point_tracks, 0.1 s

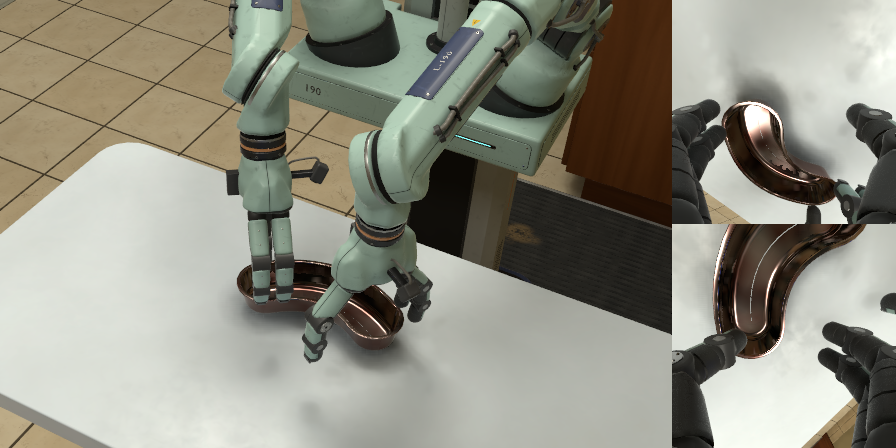R -94 65 1361, 0 89 45, 18 44 -88, 77, tips 0 -51 176, 15 49 178, -15 49 178. L 36 133 1305, -9 71 70, -82 34 -45, 132, tips 0 78 177, 15 -76 178, -15 -76 178. Camera 1027, 4 -76 -65
0: (264.0, 191.0, 1.307)
1: (262.9, 253.4, 1.404)
2: (271.0, 287.8, 1.319)
3: (0.000, -0.051, 0.176)
4: (0.015, 0.049, 0.178)
5: (-0.015, 0.049, 0.178)
10: (372.6, 261.8, 1.222)
11: (314.5, 346.9, 1.271)
12: (407.7, 302.1, 1.340)
13: (0.000, 0.078, 0.177)
14: (0.015, -0.076, 0.178)
15: (-0.015, -0.076, 0.178)

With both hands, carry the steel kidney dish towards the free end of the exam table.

0: (263.9, 190.8, 1.307)
1: (262.7, 253.2, 1.404)
2: (270.9, 287.8, 1.318)
4: (0.015, 0.050, 0.178)
5: (-0.015, 0.050, 0.178)
10: (372.7, 261.7, 1.221)
11: (314.6, 346.9, 1.271)
12: (407.8, 302.0, 1.339)
13: (0.000, 0.078, 0.176)
14: (0.015, -0.077, 0.178)
15: (-0.015, -0.077, 0.178)
